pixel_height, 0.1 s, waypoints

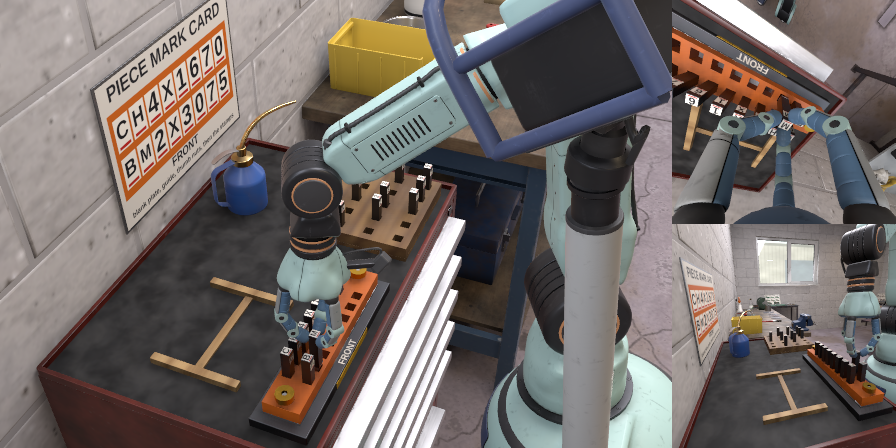R -47 816 755, -2 100 -7, -39 -7 -92, 11, tips 0 -12 145, 13 7 146, -13 6 146. Base. Camera 933, -1 64 77, 100 2 0

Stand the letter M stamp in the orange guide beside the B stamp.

R315341097500500500489t500504498i492497497m509497496 B499500500
